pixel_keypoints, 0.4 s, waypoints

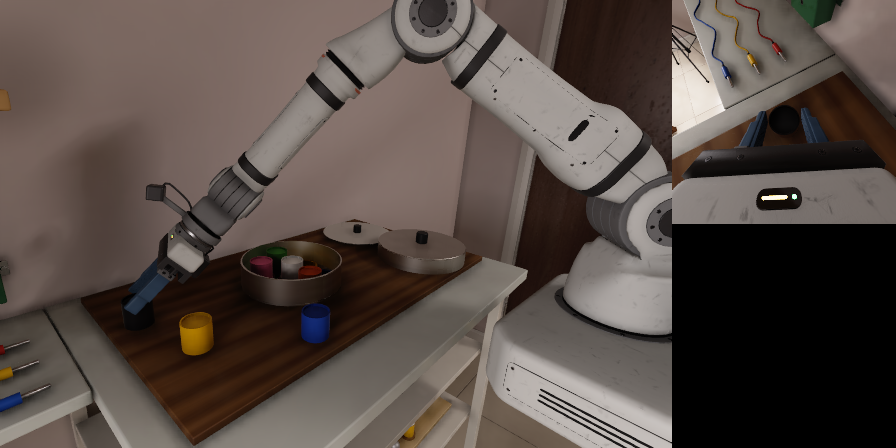R -312 113 587, -68 73 -5, -38 -29 88, 49. Camera 357, 4 -95 -30

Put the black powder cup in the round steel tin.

R355523501300619511304594491
